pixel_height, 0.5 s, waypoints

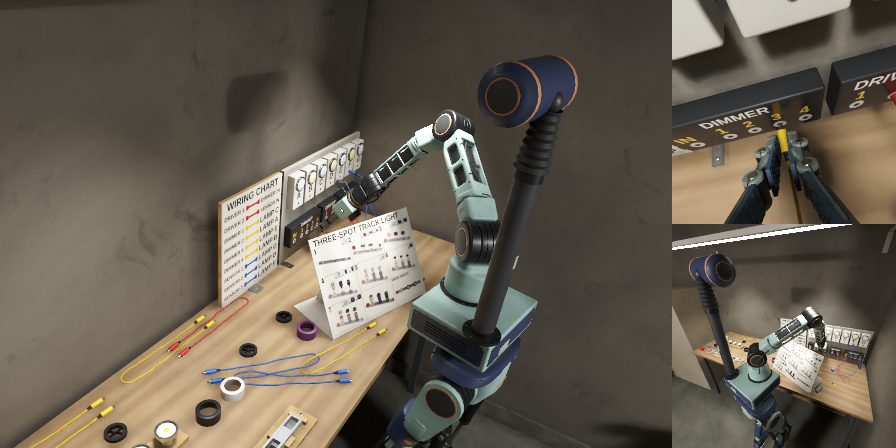R 44 925 1670, -55 78 30, 48 0 88, 10. Base. Camera 1036, 5 48 88, 99 -10 0

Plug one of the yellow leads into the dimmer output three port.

R318225111500499500490 B500500500
